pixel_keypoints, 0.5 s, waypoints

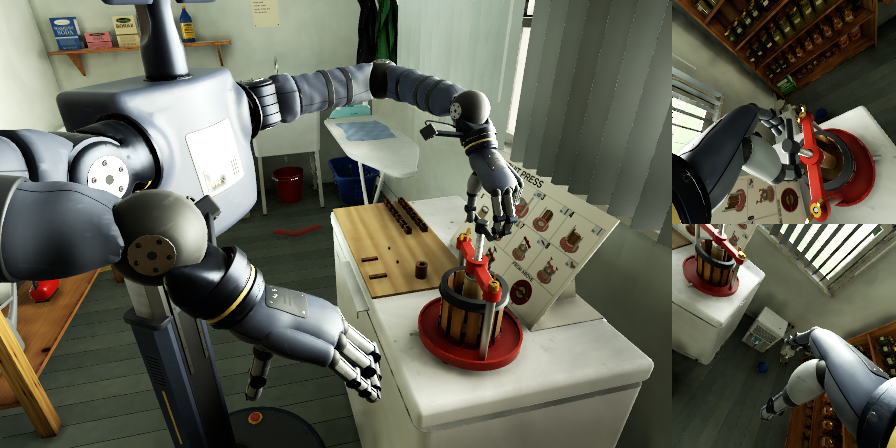R -27 164 426, 4 89 46, 99 -11 12, 96, tips 15 -12 123, 21 106 124, 4 106 125, -13 107 122, -28 104 102. L 287 -1 783, 4 89 46, -33 -42 84, 58, tips 21 -10 125, 21 -83 125, 7 -82 126, -10 -40 66, -21 -39 60. Base. Camera 667, -5 -89 -46

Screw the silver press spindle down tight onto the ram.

R462593498416744499526719498 L654409500637489490656508510t495490499i502505500m500504499r500500496l501500497 B500500500
